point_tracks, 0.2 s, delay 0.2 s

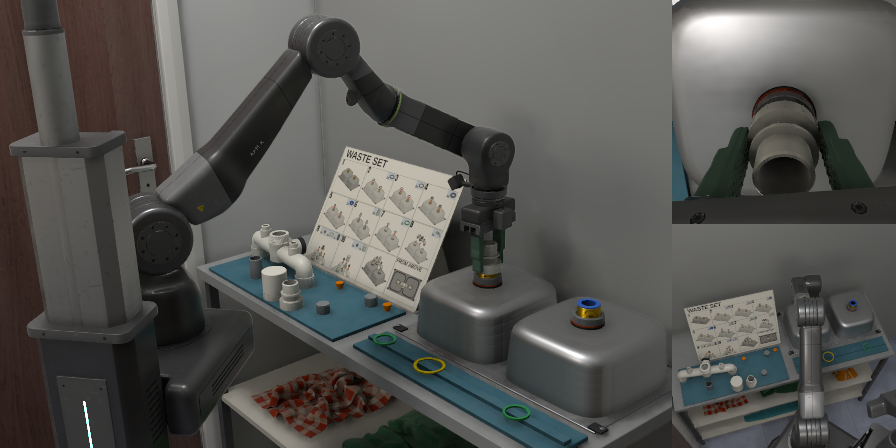R 296 73 1669, 5 94 32, 74 -25 62, 50. Base. Camera 781, -5 -94 -33
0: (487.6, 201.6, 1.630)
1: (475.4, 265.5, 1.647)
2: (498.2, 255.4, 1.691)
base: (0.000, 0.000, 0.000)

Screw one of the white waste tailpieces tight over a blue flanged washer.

0: (487.4, 201.6, 1.631)
1: (471.9, 259.8, 1.676)
2: (501.6, 260.9, 1.664)
